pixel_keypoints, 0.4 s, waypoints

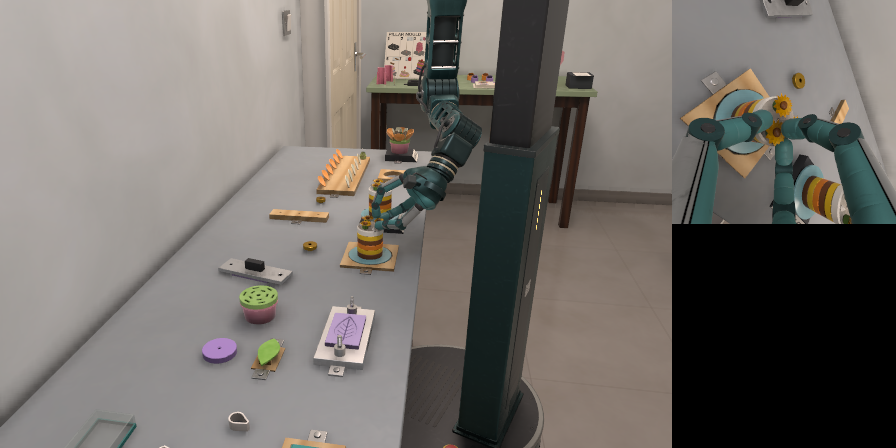R 92 -16 1180, -76 51 39, -14 -73 67, 16, tips 0 -21 152, 6 3 147, -18 10 152. Base. Camera 560, -1 -92 -40

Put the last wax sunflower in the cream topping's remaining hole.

R588442500543498497540476503t500497500i505503501m497502500 B500500500
